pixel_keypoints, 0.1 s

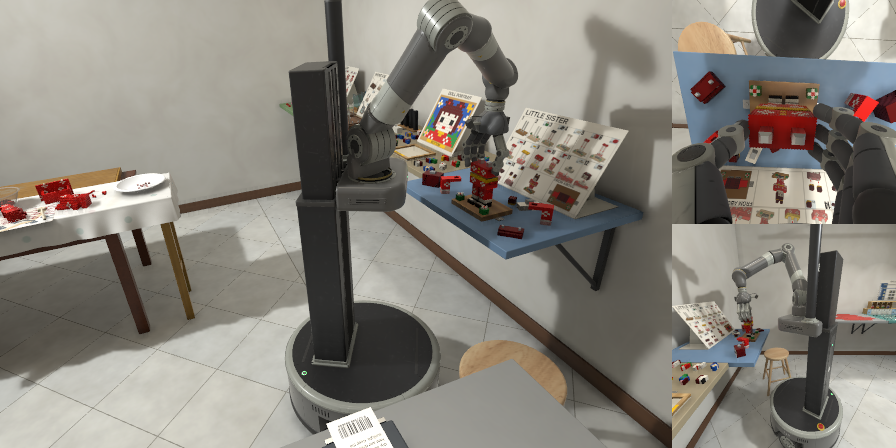R 493 -200 1398, -2 91 41, -36 -39 85, 82, tips 0 -56 176, 30 46 178, 0 49 178, -30 47 178. Base. Camera 1427, -7 -89 -45

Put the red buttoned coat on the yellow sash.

R653357501655416506638406497t500516498i500492499m500488499r500491499 B500500500
